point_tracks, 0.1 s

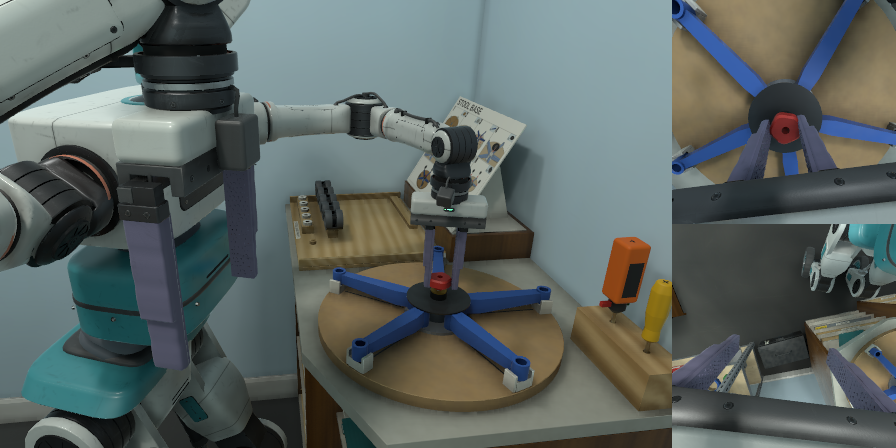R -105 66 427, 0 92 39, 22 -38 90, 128. L 197 106 945, -1 92 39, -99 -7 14, 39. Base. Camera 1350, 0 -92 -39
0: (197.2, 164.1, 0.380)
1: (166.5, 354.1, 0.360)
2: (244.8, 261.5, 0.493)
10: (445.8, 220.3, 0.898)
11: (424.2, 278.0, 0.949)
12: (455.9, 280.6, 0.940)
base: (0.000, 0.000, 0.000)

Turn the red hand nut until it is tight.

10: (445.4, 220.9, 0.898)
11: (434.7, 278.4, 0.950)
12: (444.5, 281.5, 0.939)
